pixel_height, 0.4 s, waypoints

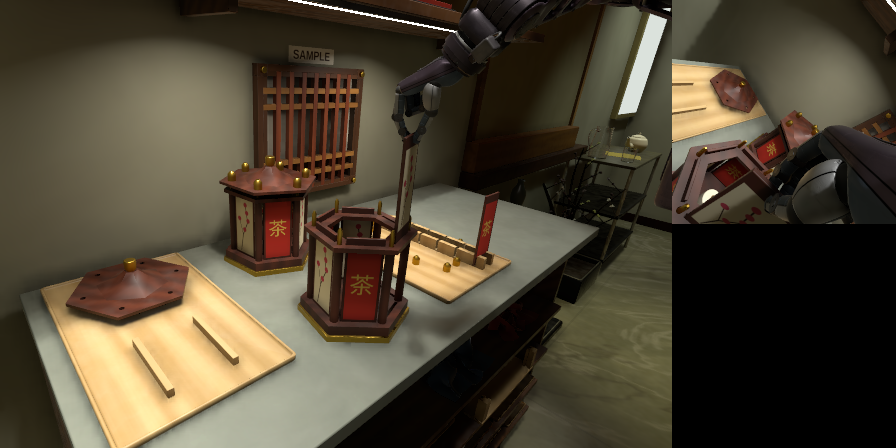R 122 93 610, 1 99 11, -90 -3 44, 0, tips 13 32 105, 20 46 105, 5 45 106, -9 36 47, -18 35 43. Base. Camera 446, 2 37 93, 100 -6 0

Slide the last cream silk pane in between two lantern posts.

R412135351495499503499t501514495i499494498m499492496r500500500l500500500 B500500500
